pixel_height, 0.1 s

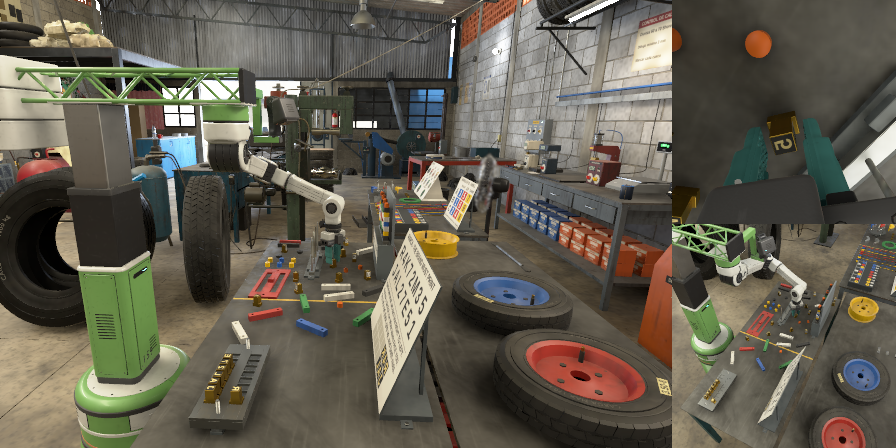R -8 552 1554, 0 100 0, -73 0 -68, 32. Base. Camera 588, 0 25 97, 100 -1 0

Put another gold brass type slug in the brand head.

R332259032500500500468
